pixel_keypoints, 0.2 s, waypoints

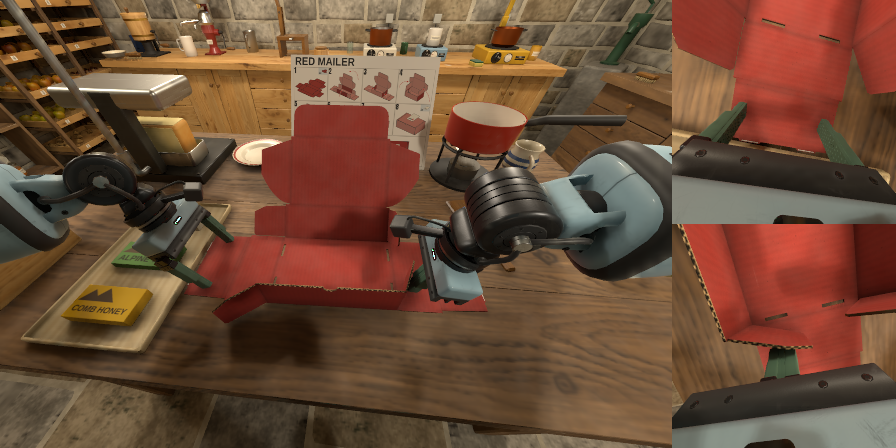R 141 109 401, -19 59 79, 6 -79 61, 0. L -242 69 451, 43 65 63, -6 72 -69, 99. Base. Head 0 46. Camera 390, 0 -69 -72

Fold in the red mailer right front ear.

R590519558559584530557570532 L331500526369597518394521525 B500500500 E501501
